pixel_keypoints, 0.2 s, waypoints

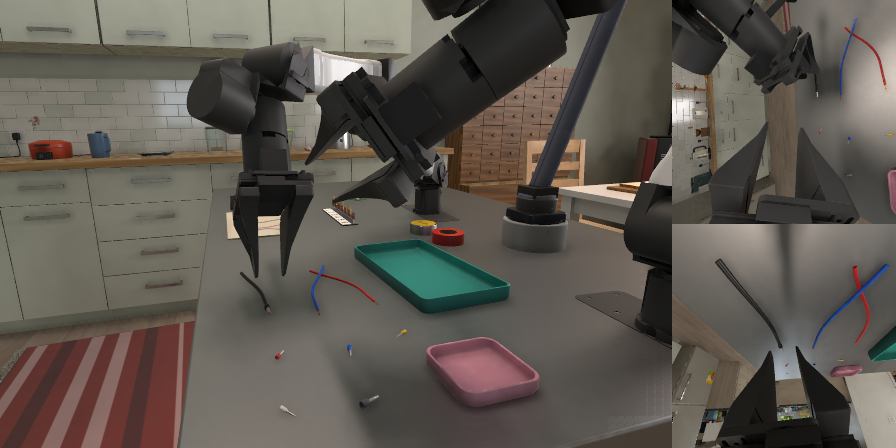R -81 53 495, 13 95 -29, 95 -3 32, 30. L -6 -45 372, -76 52 39, 59 80 10, 40. Camera 205, -2 -97 -23

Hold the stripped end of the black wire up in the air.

R426435502415572508454567508 L605301500
